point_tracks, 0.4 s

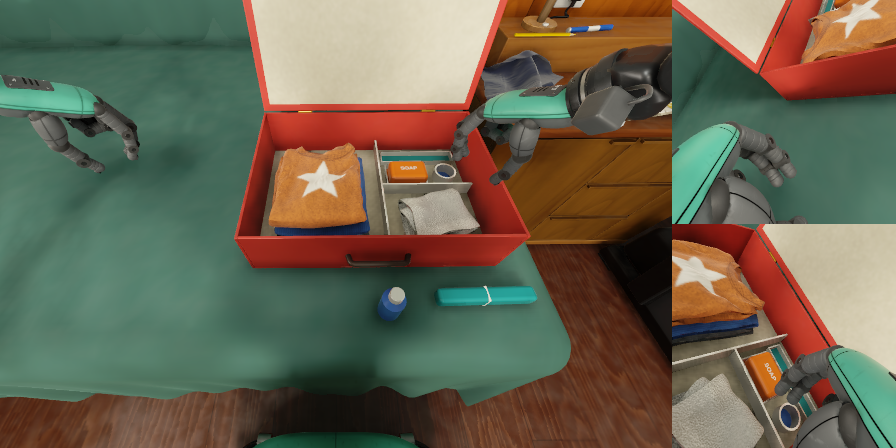R 222 -94 406, -1 54 84, -57 -69 44, 50, tips 15 14 124, 23 79 125, 6 79 125, -10 40 66, -21 39 60. L -359 -107 420, 0 56 83, -73 57 -38, 34, tips 15 -23 125, 24 -71 125, 7 -72 126, -10 -40 66, -22 -39 59. Base. Head 0 27. Camera 437, 0 -56 -83
0: (526.6, 86.7, 0.305)
1: (497.1, 176.5, 0.390)
2: (460.2, 149.6, 0.421)
3: (0.015, 0.014, 0.124)
4: (0.023, 0.079, 0.125)
5: (0.006, 0.079, 0.125)
6: (-0.010, 0.040, 0.066)
7: (-0.021, 0.039, 0.060)
10: (42.2, 81.3, 0.321)
11: (93.4, 164.5, 0.410)
12: (128.6, 148.7, 0.431)
13: (0.015, -0.023, 0.125)
14: (0.024, -0.071, 0.125)
15: (0.007, -0.072, 0.126)
16: (-0.010, -0.040, 0.066)
17: (-0.022, -0.039, 0.059)
base: (0.000, 0.000, 0.000)
head: (-0.001, 0.479)

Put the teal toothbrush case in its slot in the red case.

0: (545.9, 98.2, 0.290)
1: (507.7, 190.1, 0.375)
2: (474.8, 157.9, 0.409)
4: (0.023, 0.080, 0.125)
5: (0.006, 0.078, 0.125)
6: (-0.010, 0.041, 0.066)
7: (-0.021, 0.039, 0.059)
10: (42.2, 81.3, 0.321)
11: (93.3, 164.5, 0.410)
12: (128.6, 148.7, 0.431)
16: (-0.010, -0.041, 0.065)
17: (-0.021, -0.039, 0.059)
